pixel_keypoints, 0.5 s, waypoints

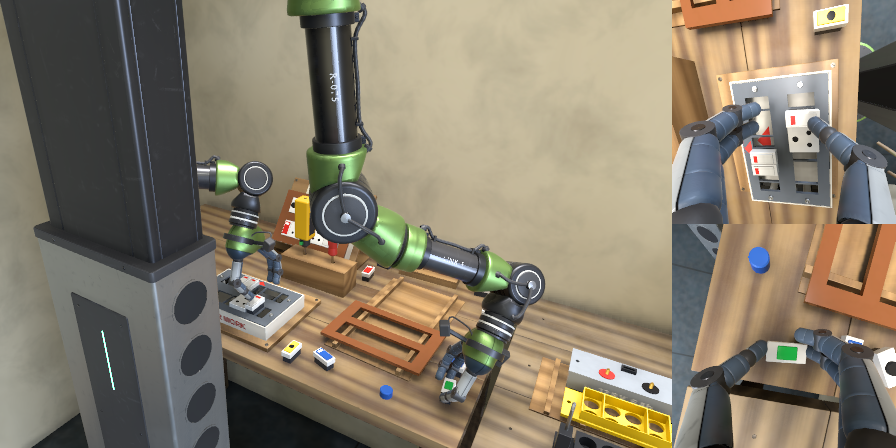R 206 302 911, -41 73 54, 21 -50 84, 33, tips 0 -26 145, 12 20 145, -12 30 147. L -166 136 1077, 24 88 41, -64 46 -61, 52, tips 0 35 145, 12 -33 146, -12 -35 147. Base. Camera 676, 3 -91 -41

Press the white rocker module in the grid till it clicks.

R645682500608750509609728492t500511497i500494499m500482495 L420535497415612515441583516t500500500i500499500m500501500 B500500500
